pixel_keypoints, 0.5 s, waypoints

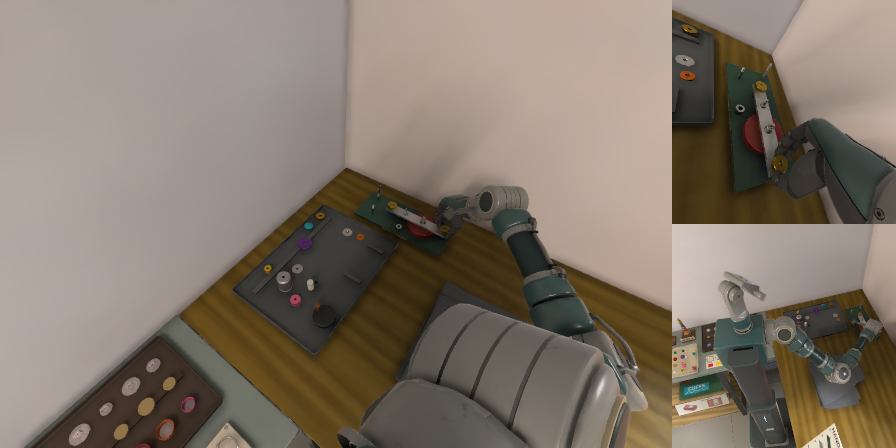R 301 10 828, 1 66 75, -25 -73 64, 19, tips 14 29 124, 25 62 126, 7 64 125, -10 40 58, -21 40 53. Base. Head -46 48. Camera 683, 0 -67 -75

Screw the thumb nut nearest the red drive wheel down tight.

R621457502605508510610500493t502509497i498492498m500494497r500500500l500500499 B500500500
